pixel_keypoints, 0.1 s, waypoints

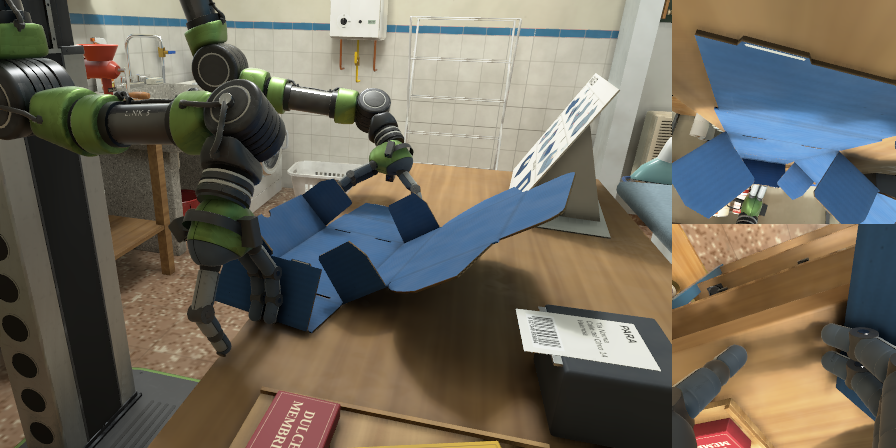R -108 118 568, 13 95 29, 47 -32 82, 55, tips 0 -37 145, 12 36 146, -12 36 147. L 80 -31 971, -30 90 -33, 94 21 -28, 126, tips 0 90 136, 12 -93 134, -12 -93 134. Base. Camera 1206, 3 -93 -37

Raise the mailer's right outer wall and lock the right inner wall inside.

R387505500385677496427627503t500500500i500501501m500500500 L562403490582491492514470488t500502499i500500500m500500500 B500500500
